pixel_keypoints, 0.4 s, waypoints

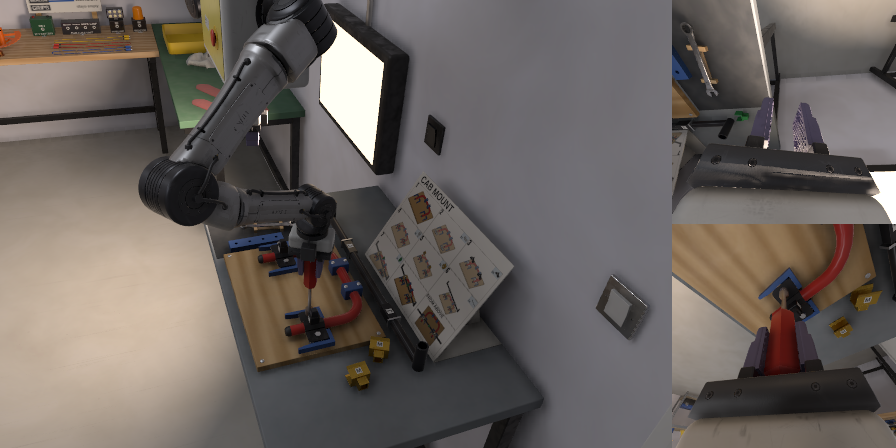R -58 100 1230, -6 81 58, 98 14 -10, 29. L -264 -268 1693, -6 81 58, -9 -58 81, 28. Base. Camera 993, 6 -81 -58

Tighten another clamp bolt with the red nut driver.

R476500501473559505476567498 L415319500 B500500500
